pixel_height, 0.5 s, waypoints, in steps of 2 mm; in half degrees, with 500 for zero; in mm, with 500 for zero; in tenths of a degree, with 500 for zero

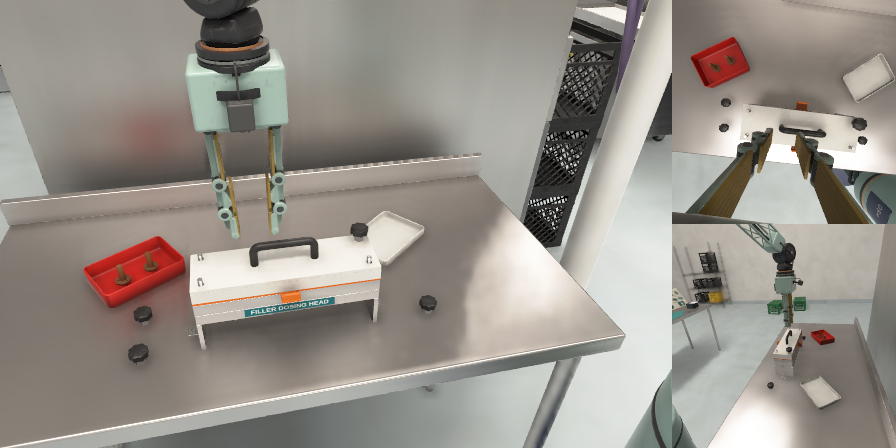R -122 430 632, 1 100 1, 98 -2 20, 45. Base. Camera 1505, 1 57 82, 100 -1 0

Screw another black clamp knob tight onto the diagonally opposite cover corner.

R177253521499412501499 B500500500
